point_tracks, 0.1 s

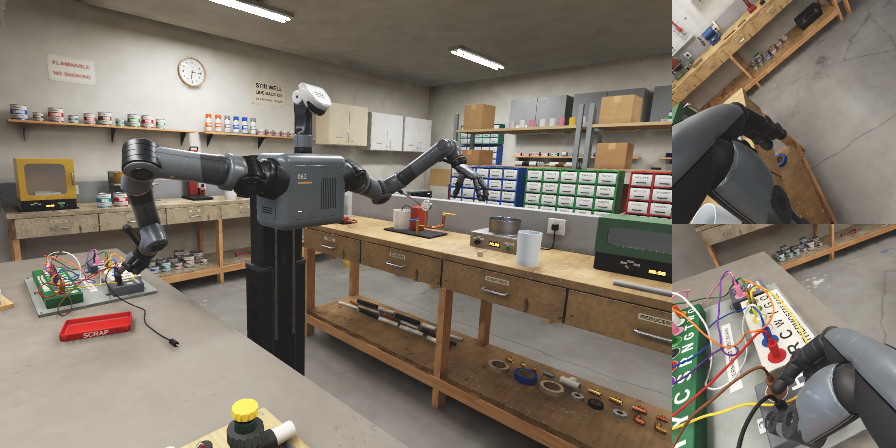R -756 172 1354, -71 70 -8, -11 0 99, 7, tips 16 30 124, 25 63 125, 6 43 75, -13 40 67. L 540 -111 1575, -2 99 17, -69 -14 71, 96, tips 17 13 122, 29 -106 123, 6 -107 125, -18 -107 121. Base. Camera 503, 2 -99 -17
0: (145.4, 247.9, 1.364)
1: (118.2, 272.5, 1.341)
2: (121.6, 271.6, 1.368)
3: (0.016, 0.030, 0.124)
4: (0.025, 0.063, 0.125)
5: (0.006, 0.043, 0.075)
6: (-0.013, 0.040, 0.067)
10: (469.4, 166.2, 1.555)
11: (454.2, 194.6, 1.617)
12: (480.7, 197.1, 1.534)
13: (0.017, 0.013, 0.122)
14: (0.029, -0.106, 0.123)
15: (0.006, -0.107, 0.125)
16: (-0.018, -0.107, 0.121)
base: (0.000, 0.000, 0.000)

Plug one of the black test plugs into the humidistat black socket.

0: (145.5, 247.9, 1.365)
1: (118.3, 272.5, 1.342)
2: (121.6, 271.6, 1.368)
3: (0.017, 0.031, 0.124)
5: (0.006, 0.044, 0.074)
6: (-0.013, 0.041, 0.066)
10: (469.4, 166.1, 1.555)
11: (454.2, 194.6, 1.617)
12: (480.7, 197.1, 1.534)
